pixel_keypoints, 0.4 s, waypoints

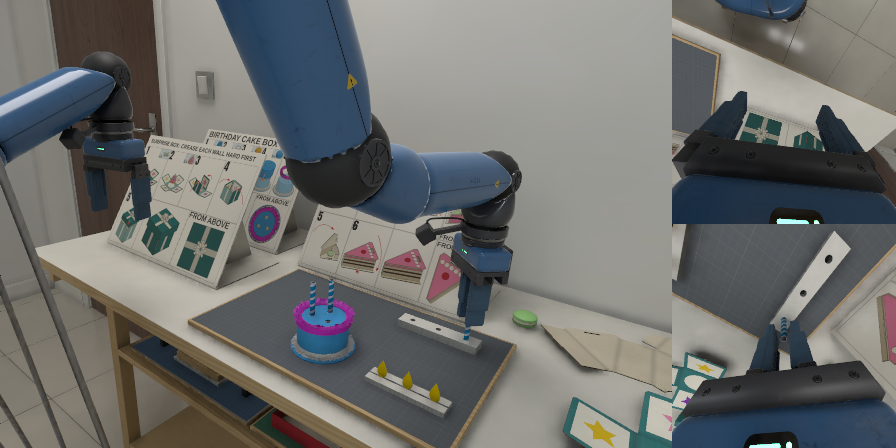R 216 144 702, -5 95 30, -16 -31 94, 19. L -385 -29 782, -4 95 30, -91 -16 37, 94. Base. Camera 413, 4 -95 -30

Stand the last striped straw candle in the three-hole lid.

R643526500637639504628624496 B500500500
